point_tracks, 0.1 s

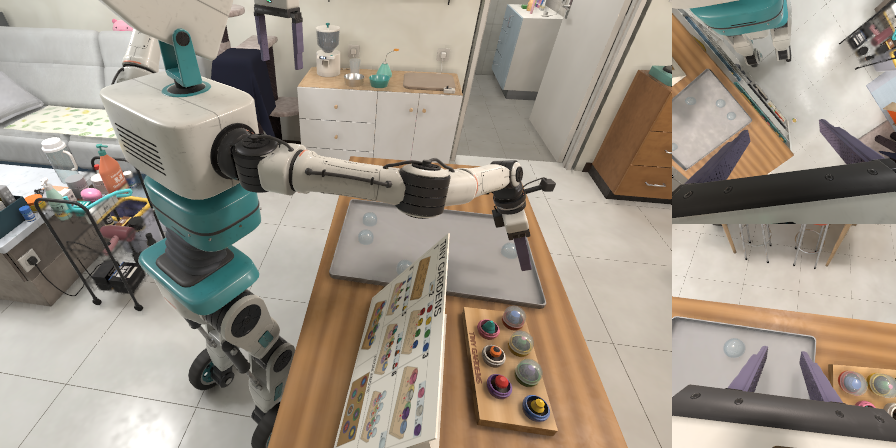R 486 84 969, 42 76 50, -20 61 -76, 59. L -158 -475 1082, 0 78 63, -77 -40 50, 128. Base. Camera 781, 0 -78 -63
0: (514.0, 220.2, 0.909)
1: (519.5, 245.3, 0.999)
2: (525.1, 266.1, 0.939)
10: (276.2, 12.3, 1.006)
11: (263.3, 54.7, 1.119)
12: (298.9, 64.0, 1.045)
base: (0.000, 0.000, 0.000)

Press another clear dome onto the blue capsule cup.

0: (509.6, 211.0, 0.947)
1: (515.0, 233.4, 1.042)
2: (524.2, 253.0, 0.980)
10: (276.3, 12.4, 1.007)
11: (263.3, 54.8, 1.119)
12: (299.0, 64.0, 1.045)
